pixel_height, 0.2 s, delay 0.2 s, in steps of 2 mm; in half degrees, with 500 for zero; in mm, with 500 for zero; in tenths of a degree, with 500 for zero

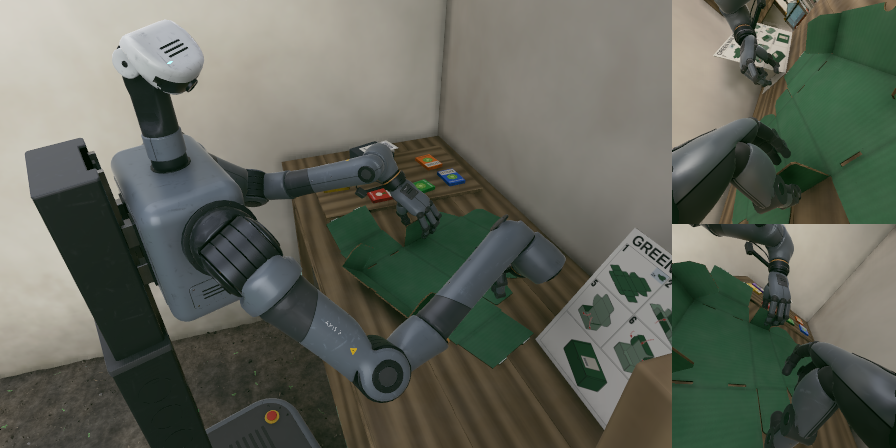R 306 722 787, -2 98 20, -7 -20 98, 33, tips 17 13 110, 27 80 112, 6 44 75, -13 40 67. L 175 737 1016, 20 97 16, -73 4 69, 39, tips 17 -19 124, 26 -74 125, 6 -74 125, -15 -75 121. Base. Camera 1613, -4 57 82, 100 6 0

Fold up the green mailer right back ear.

R489277446500500500501t500500500i500500500m500500500r500500499 L416231432500500500501t500501500i500500500m500500500r500500500 B500500500
